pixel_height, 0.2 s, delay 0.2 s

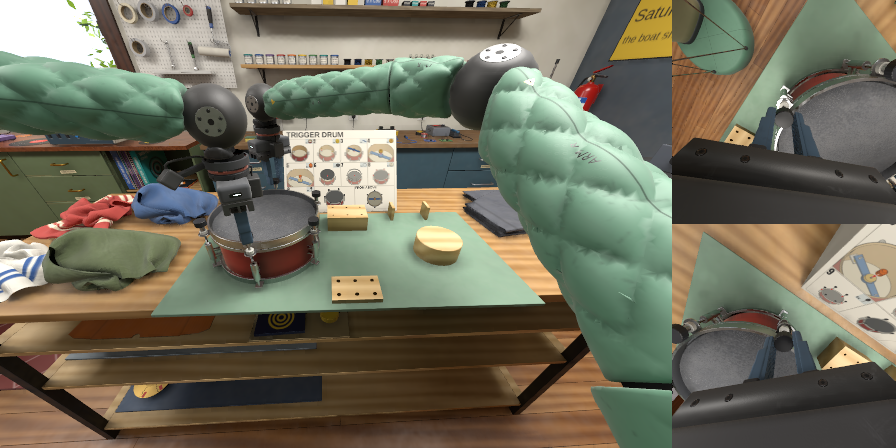R -188 259 665, 0 100 0, 67 0 74, 24. L -178 256 367, 0 100 0, -43 0 90, 24. Base. Head 1 32. Camera 423, 0 54 84, 100 0 0

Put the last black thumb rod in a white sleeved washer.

R274180157500500500476 L246236157500500500476 E501500
